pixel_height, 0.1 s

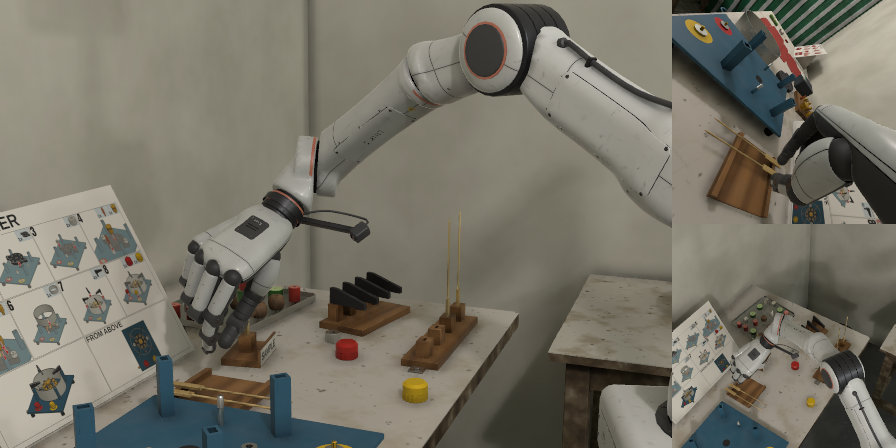R -168 438 1259, -34 94 5, -51 -14 -85, 5, tips 21 48 176, 23 85 178, 9 62 106, -14 57 94, -30 56 85. Base. Camera 522, 0 21 98, 100 0 0

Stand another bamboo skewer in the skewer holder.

R203349069510487497500t500500500i500501500m500500500r500500500l500500500 B500500500
